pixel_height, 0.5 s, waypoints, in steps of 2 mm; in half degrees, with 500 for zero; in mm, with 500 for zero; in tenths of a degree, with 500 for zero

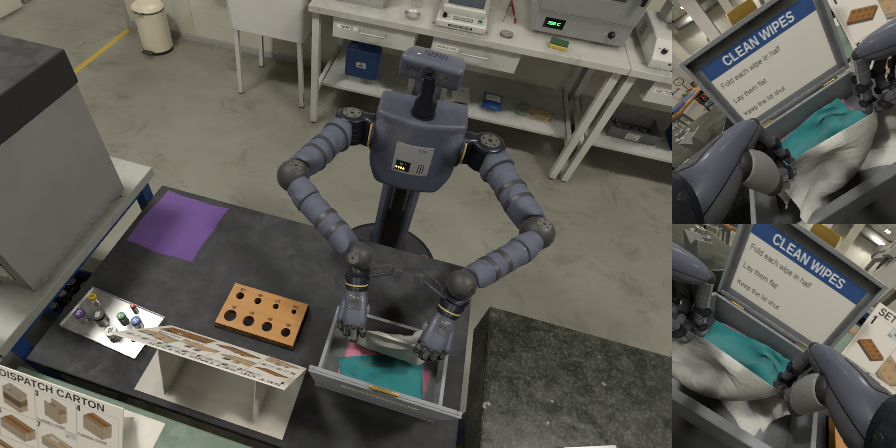R 135 1095 516, 13 98 -14, -21 -11 -97, 0, tips 12 43 120, 22 49 125, 5 55 123, -12 45 119, -28 49 109. L 289 1095 470, -19 98 -5, 35 11 93, 0, tips 17 -33 123, 21 -48 125, 4 -46 125, -12 -47 122, -28 -49 109. Base. Camera 2005, 5 77 63, 100 -6 0

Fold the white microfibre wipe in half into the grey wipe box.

R356346442497501501500t509531481i496474485m500494497r500500500l500500500 L413363441498499501500t504459478i497524487m502511493r500500500l500500500 B500500500
